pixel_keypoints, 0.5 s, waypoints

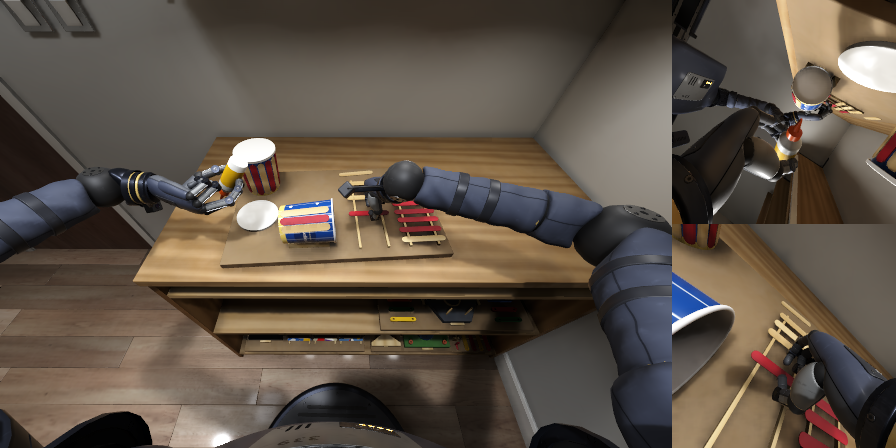R 92 -35 663, -1 62 78, -13 -78 62, 7, tips 18 31 107, 18 63 108, 6 43 74, -10 40 66, -21 39 59. L -216 -95 508, 77 -57 29, -63 -76 15, 29, tips 15 -23 125, 24 -67 125, 6 -69 126, -10 -43 55, -22 -42 50. Base. Head 1 50. Camera 521, 0 -64 -77

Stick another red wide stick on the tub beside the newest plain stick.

R538434516533489514531478514t500500500i500500500m499500500r500500500l500500500 L340478500390421497400439502t500490498i499505499m500505499r500500500l500500500 E499500
